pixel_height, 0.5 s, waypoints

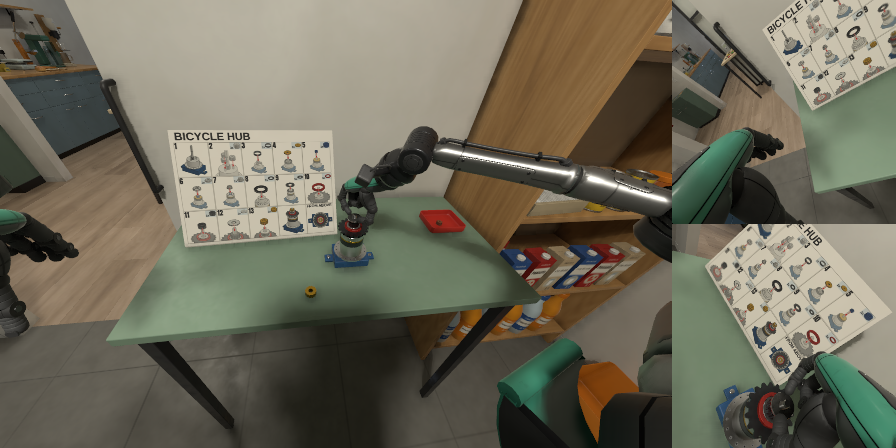R 62 314 431, 0 100 0, -64 0 77, 14, tips 17 26 107, 17 66 108, 6 45 63, -10 42 56, -22 42 51. L -353 251 177, 0 100 0, 41 0 -91, 96, tips 15 12 123, 21 -106 124, 4 -106 125, -13 -107 122, -28 -104 102. Base. Camera 445, 4 61 79, 100 -6 0

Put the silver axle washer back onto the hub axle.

R353221123500500500486t500506497i501493497m500500500r500500501l500500501 L042282194 B500500500
